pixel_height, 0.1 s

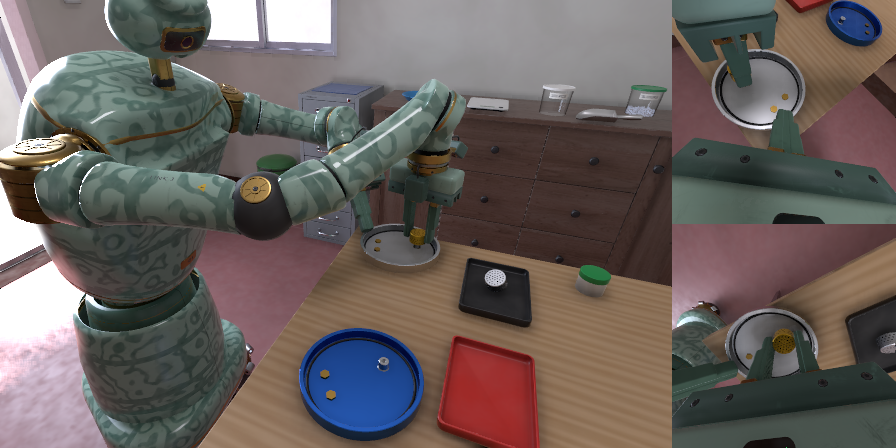R 148 338 580, 0 100 0, 82 0 -58, 29. L 57 342 612, 26 68 -68, -94 1 -34, 0. Camera 373, 0 49 87, 100 -1 0

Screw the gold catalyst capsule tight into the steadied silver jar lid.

R418232033500552500488 L366228022502500501501
